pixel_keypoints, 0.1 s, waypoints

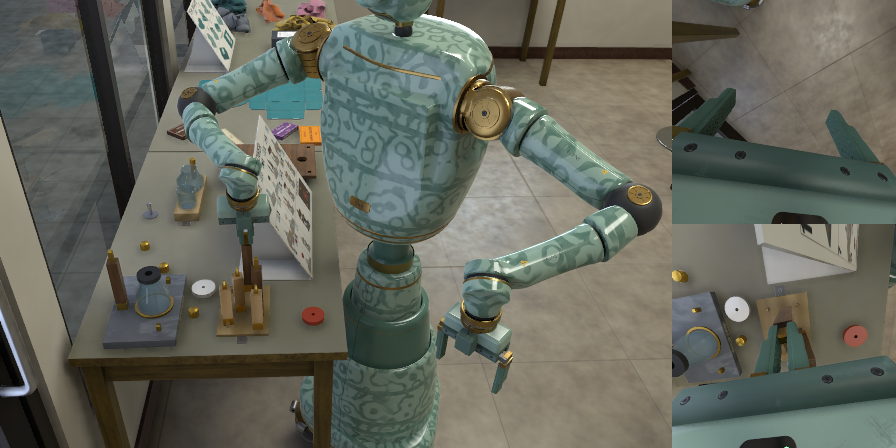R -209 33 1445, -5 68 73, 99 -5 12, 9. L 245 267 1154, -3 82 58, 75 40 -53, 110. Base. Camera 1051, 3 -82 -58

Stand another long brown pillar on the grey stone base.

R400449486397506487406505487 L641643500 B500500500
